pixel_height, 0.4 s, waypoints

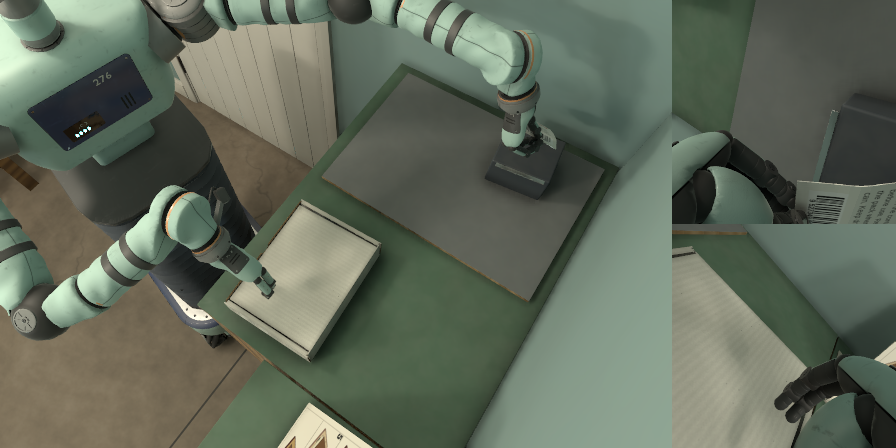R -191 823 290, -3 100 2, 81 3 -58, 47, tips 13 10 104, 18 69 105, 4 69 105. L 325 738 521, 76 63 18, 37 -64 67, 0, tips 12 -34 103, 17 -41 104, 4 -43 104. Base. Camera 925, -5 90 43, 100 5 0

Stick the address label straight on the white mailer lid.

R254278102500500500501t500500500i500500500m500500500 L537132203499499500500t502492498i499506498m500503499 B500500500
